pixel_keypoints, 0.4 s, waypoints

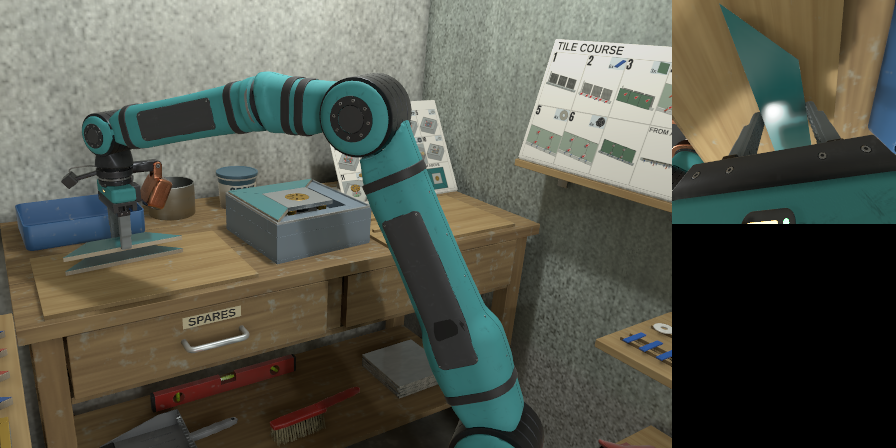R -452 29 1239, -3 94 34, -58 -29 76, 59. Camera 517, 3 -94 -34

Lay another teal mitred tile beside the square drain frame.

R284414493295505497285491491
